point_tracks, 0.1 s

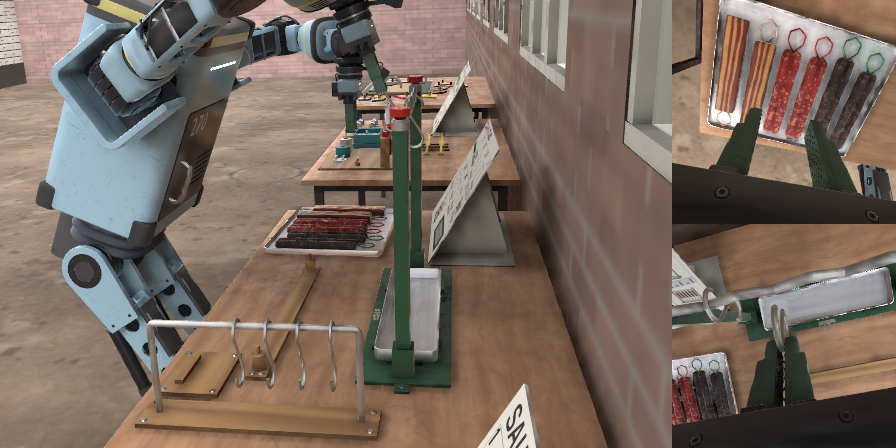R 82 -257 1367, 37 90 22, -15 29 -94, 4. L 39 -248 1868, 4 95 30, -15 30 -94, 40. Base. Camera 576, -4 -96 -29
0: (355.5, 22.4, 1.340)
1: (379.7, 83.8, 1.378)
2: (378.5, 85.3, 1.355)
10: (349.0, 77.5, 1.832)
11: (348.8, 127.4, 1.840)
12: (351.9, 123.3, 1.897)
base: (0.000, 0.000, 0.000)

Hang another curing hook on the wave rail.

0: (355.9, 22.4, 1.339)
1: (380.1, 83.9, 1.375)
2: (379.0, 85.2, 1.357)
10: (348.9, 77.5, 1.832)
11: (348.8, 127.4, 1.840)
12: (351.9, 123.2, 1.897)
